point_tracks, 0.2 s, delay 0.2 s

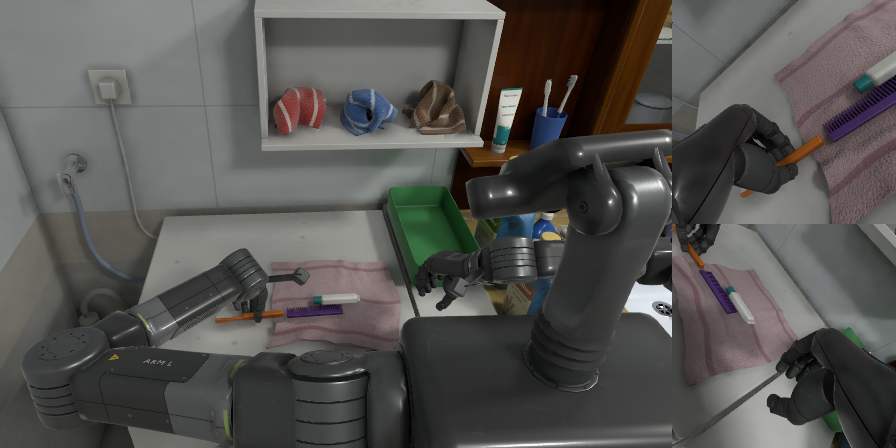R 193 146 1005, -12 73 67, -59 -59 55, 29, tips 15 25 125, 21 69 125, 4 69 125, -12 70 122, -28 71 109. L -162 185 1056, -3 82 58, 11 58 -81, 8, tips 15 -34 125, 21 -57 126, 4 -58 124, -13 -56 122, -28 -54 109. Base. Camera 786, 3 -82 -58
0: (447.8, 254.3, 0.925)
1: (440.2, 304.4, 0.992)
2: (423.2, 287.9, 1.018)
3: (0.015, 0.025, 0.125)
4: (0.021, 0.069, 0.125)
5: (0.004, 0.069, 0.125)
6: (-0.012, 0.070, 0.122)
7: (-0.028, 0.071, 0.109)
10: (253.8, 267.5, 0.986)
11: (257.4, 316.2, 1.044)
12: (257.5, 306.6, 1.067)
13: (0.015, -0.034, 0.125)
14: (0.021, -0.057, 0.126)
15: (0.004, -0.058, 0.124)
16: (-0.013, -0.056, 0.122)
17: (-0.028, -0.054, 0.109)
base: (0.000, 0.000, 0.000)

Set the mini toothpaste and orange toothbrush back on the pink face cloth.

0: (448.0, 254.4, 0.925)
1: (440.4, 304.4, 0.992)
2: (423.3, 287.9, 1.018)
10: (262.1, 266.8, 0.988)
11: (265.2, 314.0, 1.049)
12: (265.2, 307.2, 1.065)
13: (0.016, -0.045, 0.122)
14: (0.021, -0.050, 0.123)
15: (0.004, -0.057, 0.124)
16: (-0.012, -0.054, 0.121)
17: (-0.028, -0.053, 0.109)
